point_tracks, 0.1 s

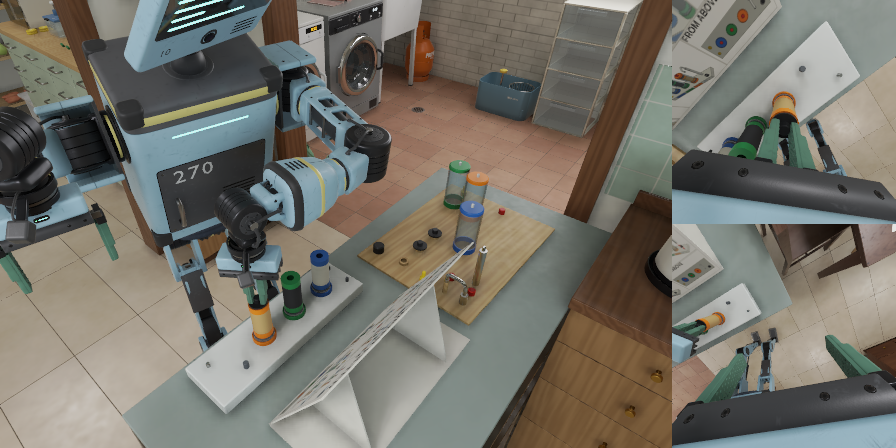R -400 64 677, 2 78 63, -83 37 -43, 110. L -157 144 896, 2 78 63, -99 -5 10, 14. Base. Camera 1650, -2 -78 -63
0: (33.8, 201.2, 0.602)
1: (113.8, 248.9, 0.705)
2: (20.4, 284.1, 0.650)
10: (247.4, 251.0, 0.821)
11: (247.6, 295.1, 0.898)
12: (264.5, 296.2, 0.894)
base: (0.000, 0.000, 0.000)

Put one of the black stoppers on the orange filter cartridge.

0: (33.3, 201.2, 0.601)
1: (113.6, 249.0, 0.704)
2: (19.9, 284.3, 0.648)
10: (247.0, 251.5, 0.821)
11: (249.2, 295.4, 0.898)
12: (262.4, 296.3, 0.896)
